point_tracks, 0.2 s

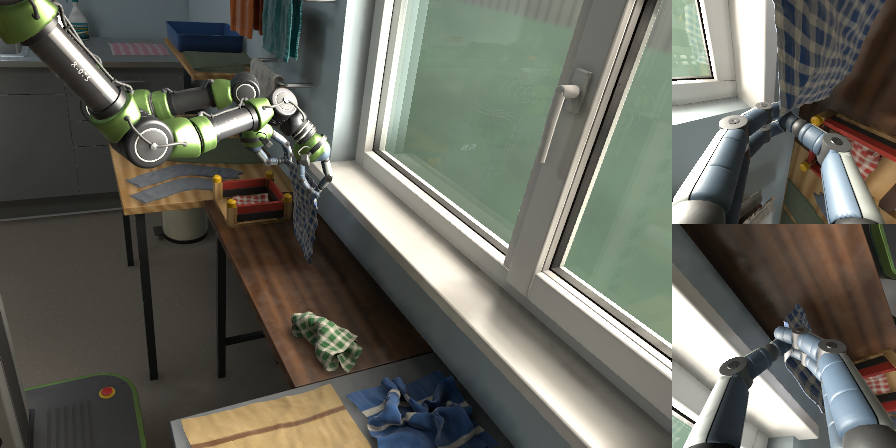R -51 -84 1354, 8 88 47, -99 2 12, 0, tips 0 0 143, 12 -2 144, -12 8 147. L -144 -183 1493, 61 49 62, -68 73 9, 0, tips 0 3 144, 12 -3 146, -12 -3 146. Base. Camera 822, 10 -87 -48
0: (310.5, 145.9, 1.299)
1: (318.9, 190.1, 1.353)
2: (311.2, 190.4, 1.356)
3: (0.000, 0.000, 0.143)
4: (0.012, -0.002, 0.144)
5: (-0.012, 0.008, 0.147)
10: (254.4, 133.0, 1.418)
11: (281.8, 160.9, 1.494)
12: (286.6, 155.6, 1.492)
13: (0.000, 0.003, 0.144)
14: (0.012, -0.003, 0.146)
15: (-0.012, -0.003, 0.146)
base: (0.000, 0.000, 0.000)

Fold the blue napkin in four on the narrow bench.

0: (310.6, 146.1, 1.298)
1: (319.0, 190.4, 1.353)
2: (311.3, 190.6, 1.355)
3: (0.000, 0.027, 0.124)
4: (0.012, -0.020, 0.132)
5: (-0.012, -0.020, 0.132)
10: (254.3, 133.0, 1.419)
11: (281.7, 160.9, 1.494)
12: (286.5, 155.6, 1.493)
13: (0.000, -0.026, 0.124)
14: (0.012, 0.021, 0.132)
15: (-0.012, 0.021, 0.132)
